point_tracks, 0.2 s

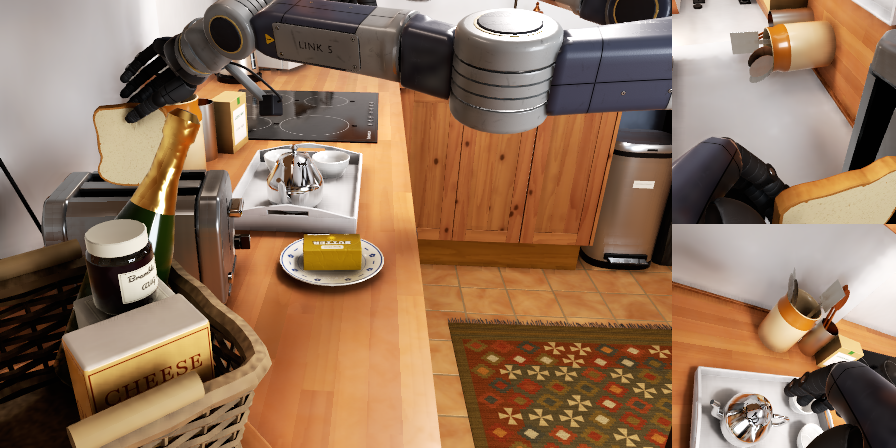R 24 -300 983, -2 91 41, -80 -26 54, 96, tips 15 -12 123, 21 106 124, 4 106 125, -13 107 122, -28 104 102. L -273 -154 815, -82 54 20, 7 44 -90, 7, tips 16 -36 125, 21 -57 125, 4 -58 126, -12 -70 122, -28 -72 109. Camera 519, 1 -90 -43
0: (352.0, -37.1, 0.933)
1: (379.3, 45.4, 0.952)
2: (322.1, 38.7, 1.014)
3: (0.015, -0.012, 0.123)
4: (0.021, 0.106, 0.124)
5: (0.004, 0.106, 0.125)
6: (-0.013, 0.107, 0.122)
7: (-0.028, 0.104, 0.102)
10: (203.6, 58.7, 0.791)
11: (134.0, 113.6, 0.803)
12: (138.4, 108.4, 0.827)
13: (0.016, -0.036, 0.125)
14: (0.021, -0.057, 0.125)
15: (0.004, -0.058, 0.126)
16: (-0.012, -0.070, 0.122)
17: (-0.028, -0.072, 0.109)

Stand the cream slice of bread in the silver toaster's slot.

0: (352.2, -37.2, 0.933)
1: (379.4, 45.4, 0.951)
2: (322.2, 38.6, 1.014)
10: (205.5, 69.3, 0.801)
11: (136.9, 123.2, 0.814)
12: (140.9, 118.1, 0.836)
14: (0.021, -0.057, 0.126)
15: (0.004, -0.057, 0.125)
